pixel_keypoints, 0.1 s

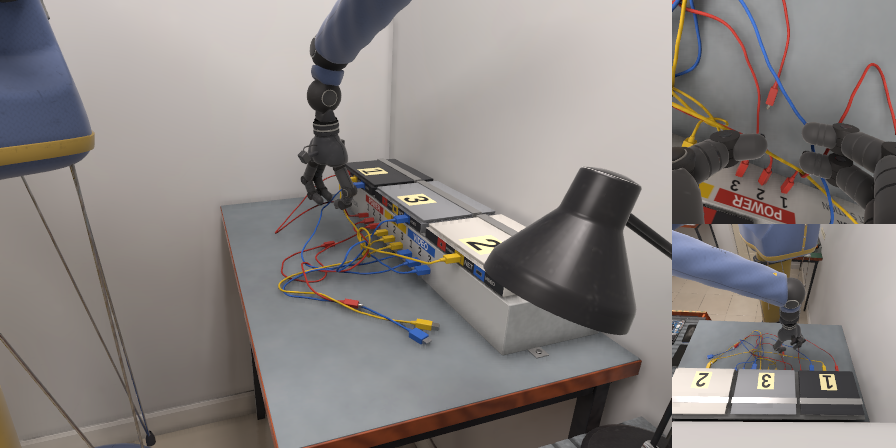R -12 -49 1122, 5 89 44, -67 -30 68, 31, tips 0 -27 158, 15 26 160, -15 26 160. Camera 464, -1 -93 -36

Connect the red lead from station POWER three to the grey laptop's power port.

R488422497497494498486487493t500500500i500500500m500501500
